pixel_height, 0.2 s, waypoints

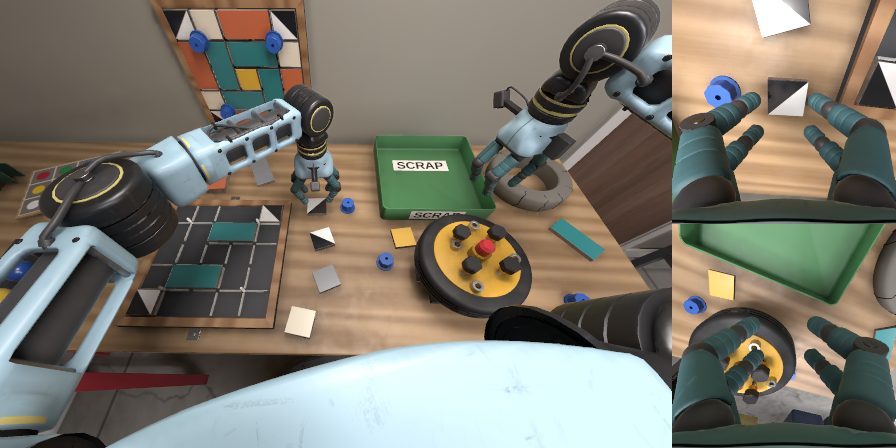R 302 338 319, -1 100 0, 93 1 36, 42, tips 19 -29 131, 19 29 131, -19 29 131, -19 -29 131. L -49 467 390, 0 100 0, -100 0 -9, 43, tips 19 30 131, 19 -29 131, -19 -29 131, -19 29 131. Base. Head -14 57. Camera 532, 0 84 54, 100 0 0

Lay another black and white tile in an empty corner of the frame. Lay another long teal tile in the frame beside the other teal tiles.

R528191163500492499499t500500500i500500500m500500500r500500500 L316192065500500500501t500500500m500500500r500500500 B500500500 E501500
